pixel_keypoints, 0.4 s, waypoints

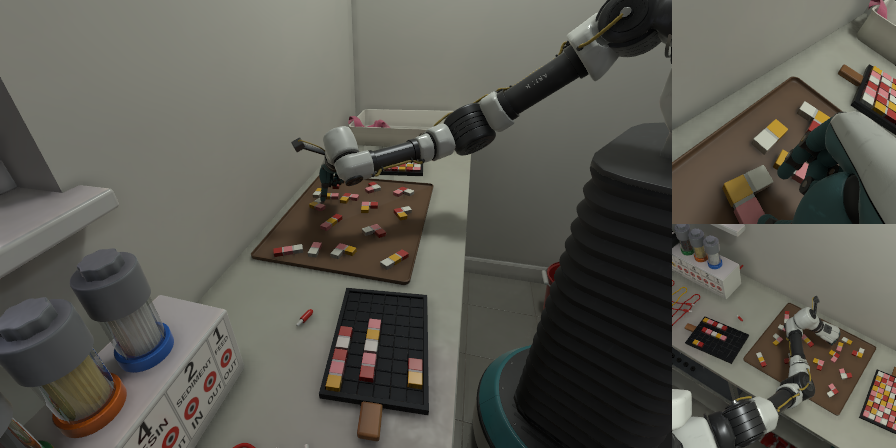R -35 -90 1036, -18 81 56, 3 -56 83, 20, tips 15 22 125, 15 71 126, 6 43 74, -10 40 66, -21 39 60. Base. Camera 526, -7 -84 -53

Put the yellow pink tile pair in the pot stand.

R494396500486457504487449497t500500500i500500500m500500500r500500500l500500500 B510505447
